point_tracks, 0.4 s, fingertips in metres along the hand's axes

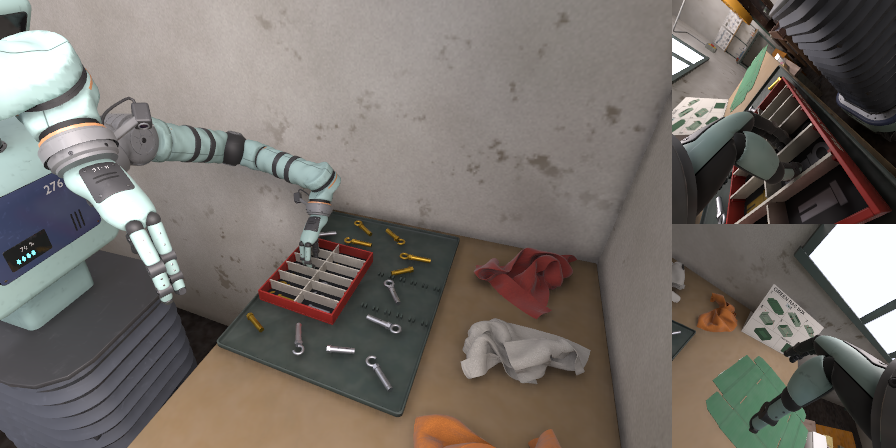R -191 44 410, 4 83 55, 68 38 -62, 81, tips 13 -10 103, 18 89 104, 3 90 105. L -58 91 977, 11 86 50, 32 -50 80, 23, tips 13 -22 104, 20 -57 106, 5 -58 105. Camera 1439, -4 -83 -56
0: (111.5, 159.3, 0.343)
1: (135.4, 244.8, 0.441)
2: (173.2, 287.6, 0.378)
3 thumb: (0.013, -0.010, 0.103)
4 index: (0.018, 0.089, 0.104)
5 middle: (0.003, 0.090, 0.105)
10: (304.9, 217.8, 0.917)
11: (315.1, 254.5, 0.994)
12: (308.7, 264.4, 0.960)
13 thumb: (0.013, -0.022, 0.104)
14 index: (0.020, -0.057, 0.106)
15 middle: (0.005, -0.058, 0.105)

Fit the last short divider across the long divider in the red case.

0: (111.2, 159.8, 0.343)
1: (135.2, 245.2, 0.441)
2: (173.1, 288.1, 0.378)
10: (303.8, 209.3, 0.901)
11: (314.3, 247.1, 0.978)
12: (307.6, 257.3, 0.943)
13 thumb: (0.013, -0.021, 0.105)
14 index: (0.020, -0.056, 0.106)
15 middle: (0.005, -0.059, 0.106)
